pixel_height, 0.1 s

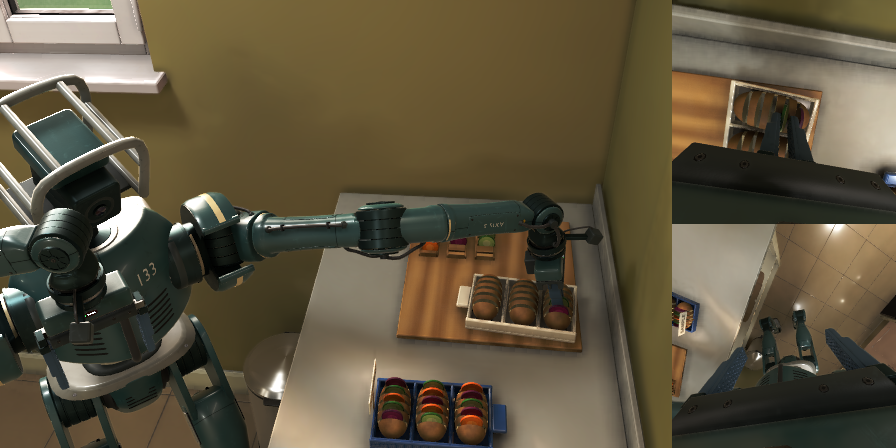R -364 759 701, 0 100 0, -86 0 -50, 110. L 361 1057 1082, 24 97 -5, -26 2 -97, 12. Base. Camera 1136, -4 62 79, 100 7 0

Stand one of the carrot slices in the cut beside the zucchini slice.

L557296081 B500500500
